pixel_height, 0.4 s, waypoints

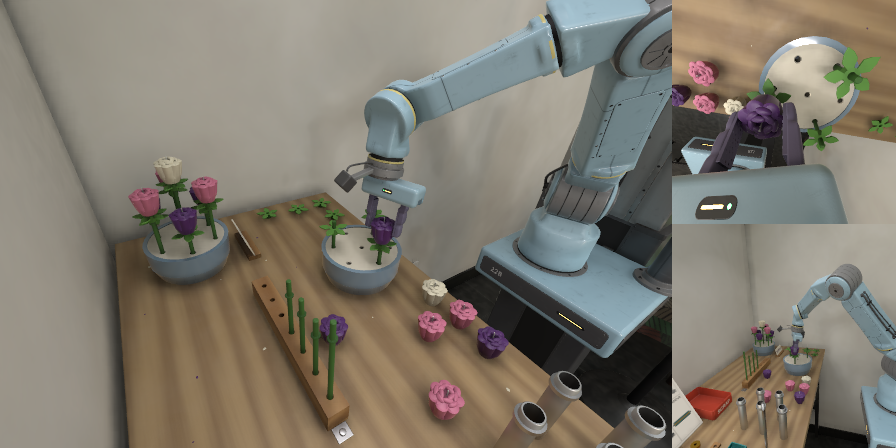R 80 320 512, -11 98 -16, -81 0 59, 45. Base. Camera 482, 2 54 84, 100 -3 0

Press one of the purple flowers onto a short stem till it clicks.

R371225150500500500494 B500500500
